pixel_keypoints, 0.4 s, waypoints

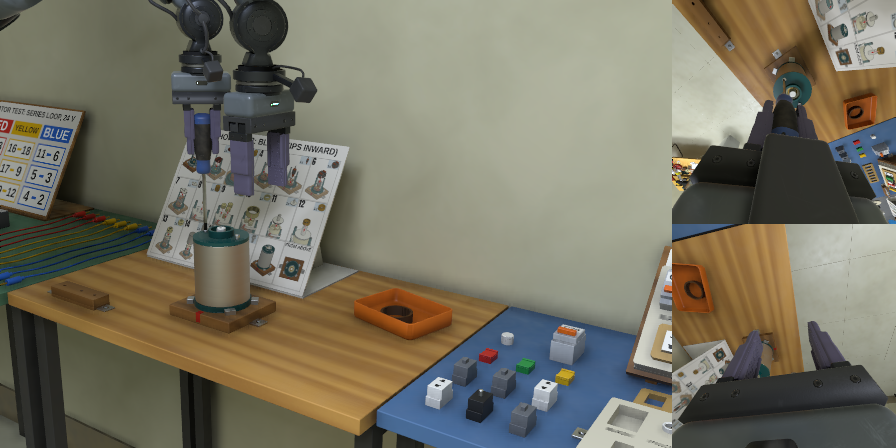R -103 -59 1050, -1 96 27, -56 22 -80, 62. L -224 -131 1285, -2 96 27, 98 -4 20, 30. Base. Camera 514, 1 -96 -27

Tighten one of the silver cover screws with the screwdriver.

R423304500443427500405443500 L365271499373378498361380500 B500500500
